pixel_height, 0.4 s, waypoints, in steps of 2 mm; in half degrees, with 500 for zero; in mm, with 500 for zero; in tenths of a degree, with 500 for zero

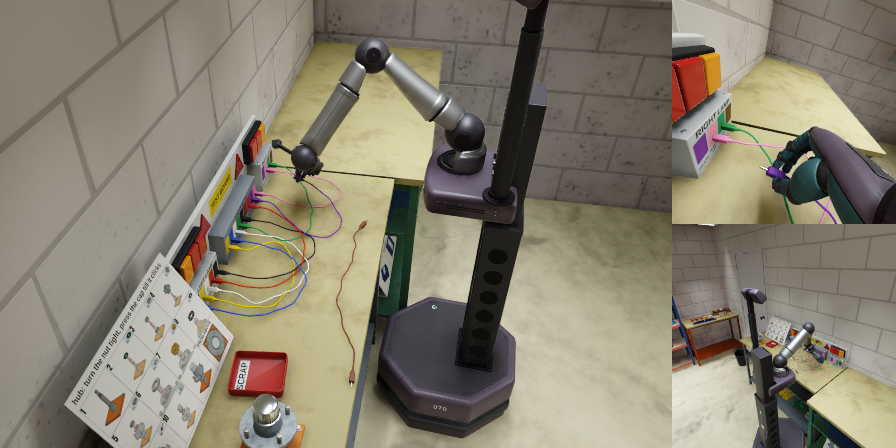R -118 1122 1676, -29 92 25, 42 -11 90, 10, tips 14 33 125, 24 56 126, 6 59 125, -10 41 63, -21 40 57. Base. Camera 2070, 0 62 78, 100 0 0

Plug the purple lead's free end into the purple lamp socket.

R280175460505475505490t501505499i499496499m500498499r500500501l500500501 B500500500
